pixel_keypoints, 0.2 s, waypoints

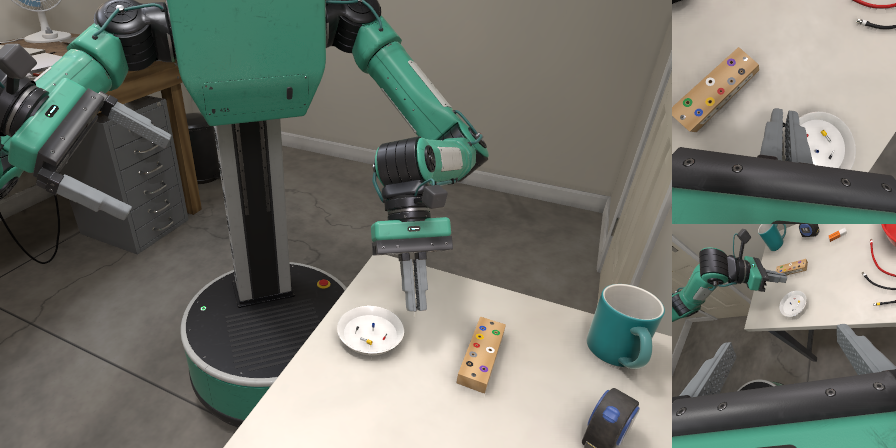R -234 -63 590, 82 45 35, -17 77 -61, 110. L 117 115 723, 7 99 -10, -100 6 -8, 5. Camera 558, 0 -85 -53

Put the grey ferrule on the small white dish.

R202341500325366500281481500 L550489526544607527564606526
